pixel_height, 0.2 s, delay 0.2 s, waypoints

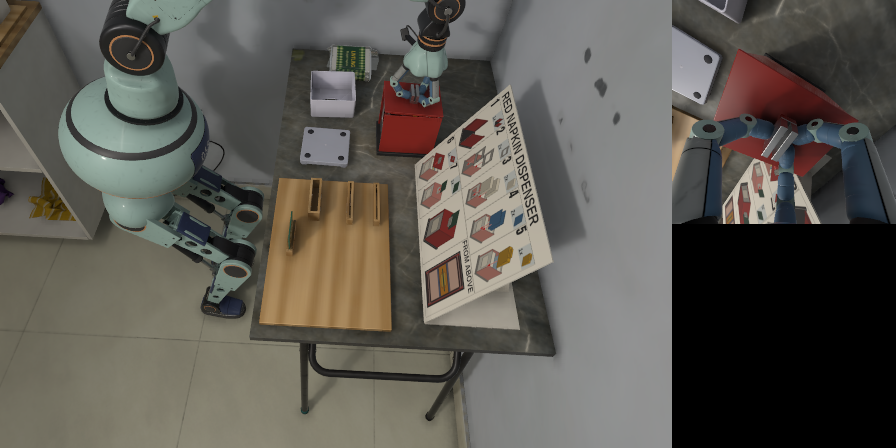R 221 760 896, -3 100 1, 100 3 -3, 17, tips 0 -20 132, 11 10 130, -11 10 130. Base. Camera 901, 4 82 57, 100 -4 0

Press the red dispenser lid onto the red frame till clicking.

R415098139500500500486t500507496i498495497m503495497 B500500500
